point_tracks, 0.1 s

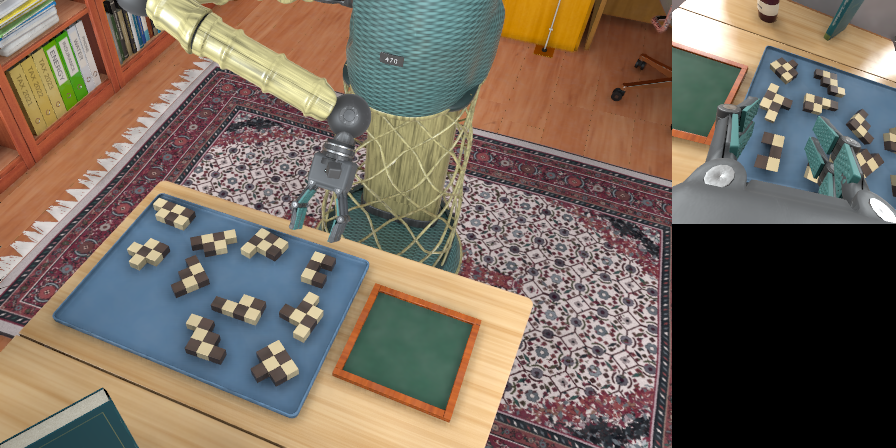R -40 9 1197, -28 95 13, -92 -31 24, 71. Camera 1057, 2 -67 -74
0: (332.2, 169.9, 1.181)
1: (336.1, 234.5, 1.185)
2: (294.7, 220.5, 1.208)

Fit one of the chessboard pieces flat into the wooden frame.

0: (330.3, 181.4, 1.191)
1: (342.6, 248.4, 1.190)
2: (285.1, 228.7, 1.222)
